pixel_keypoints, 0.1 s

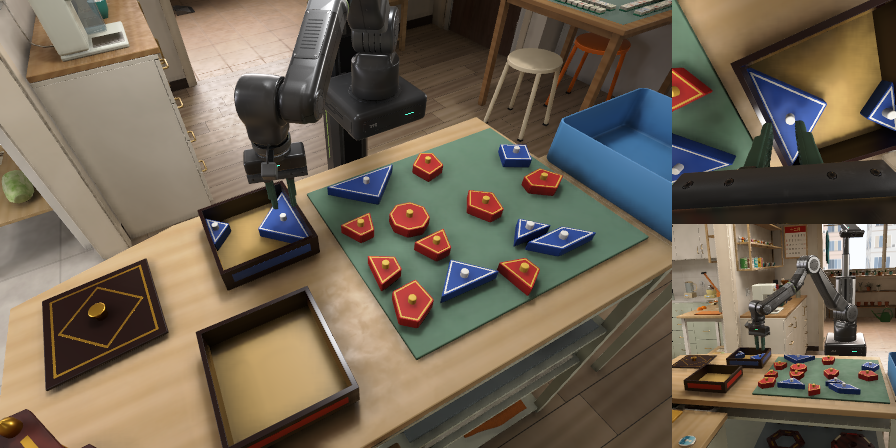R -106 -47 790, 6 69 72, -98 16 -7, 26. Base. Camera 616, -6 -69 -72

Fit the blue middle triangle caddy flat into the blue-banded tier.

R454397481474469481452472485 B500500500
